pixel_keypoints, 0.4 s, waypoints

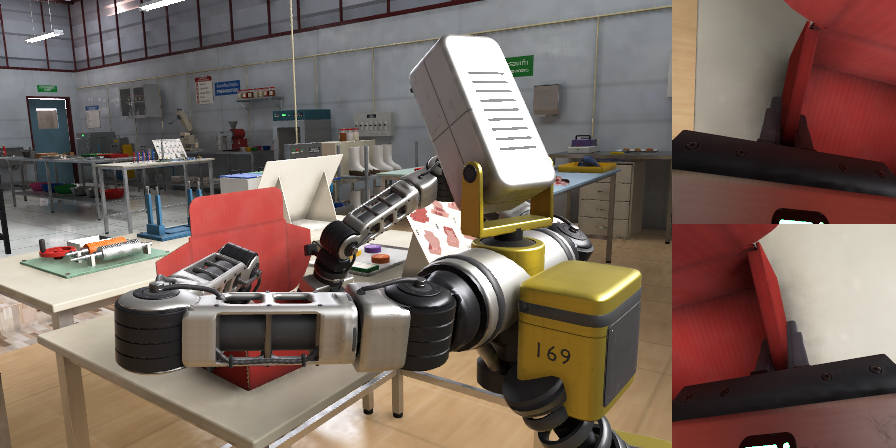R -46 210 1154, -26 86 44, 70 -15 70, 9. L -217 246 982, -27 86 44, 69 -15 71, 9. Base. Camera 432, -3 -98 -18

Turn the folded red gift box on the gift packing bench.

R492573499473645501481640497 L390617499384694496373700500 B500500500
